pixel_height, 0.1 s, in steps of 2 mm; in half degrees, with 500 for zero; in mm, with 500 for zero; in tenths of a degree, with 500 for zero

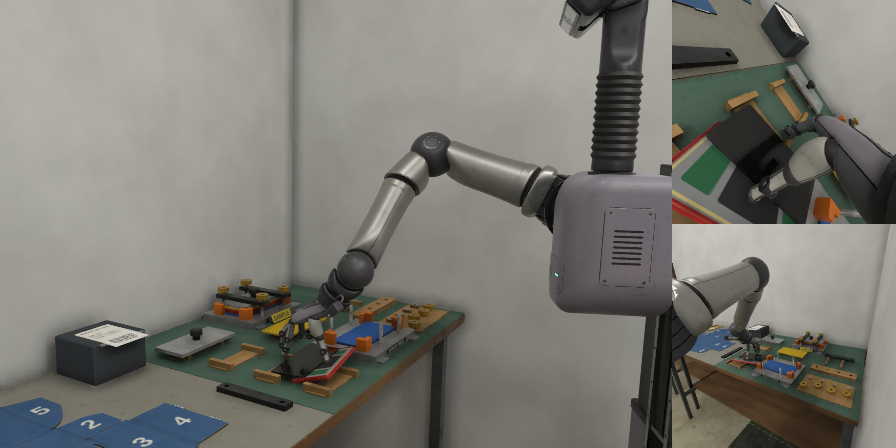R -53 429 1138, 0 100 0, -91 0 41, 78, tips 13 -7 104, 19 82 107, 6 86 105, -8 34 56. Base. Camera 1307, 0 15 99, 100 -2 0

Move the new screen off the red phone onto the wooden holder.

R301353438500500500499t501500500i500504499m500501500r500499499 B500500500
